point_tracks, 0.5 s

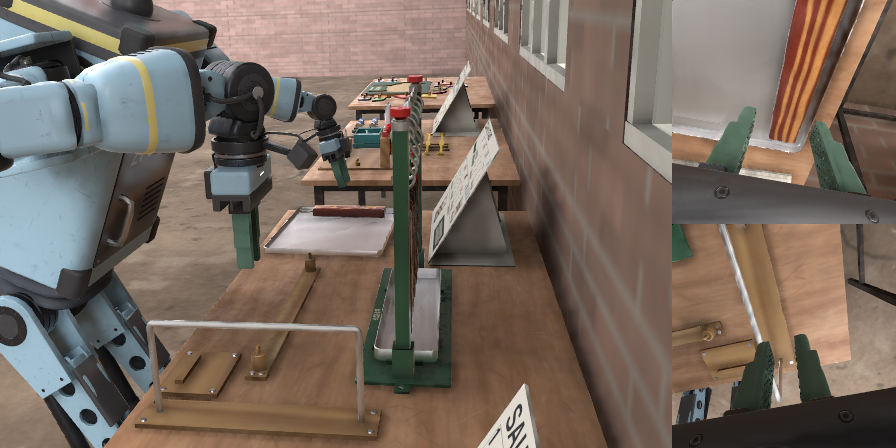R -112 40 938, 4 96 29, -15 29 -94, 20. L 21 -119 2017, 29 93 22, 22 -29 93, 50. Base. Camera 576, -4 -96 -29
0: (240.7, 161.8, 0.903)
1: (251.7, 248.9, 0.957)
2: (243.4, 259.3, 0.919)
10: (329.9, 137.8, 1.990)
11: (345.5, 176.6, 2.049)
12: (340.0, 182.6, 1.984)
base: (0.000, 0.000, 0.000)

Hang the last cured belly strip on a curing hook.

0: (240.8, 161.5, 0.904)
1: (251.8, 248.6, 0.957)
2: (243.6, 259.0, 0.919)
10: (330.5, 147.0, 2.008)
11: (344.9, 185.4, 2.068)
12: (340.4, 191.5, 2.002)
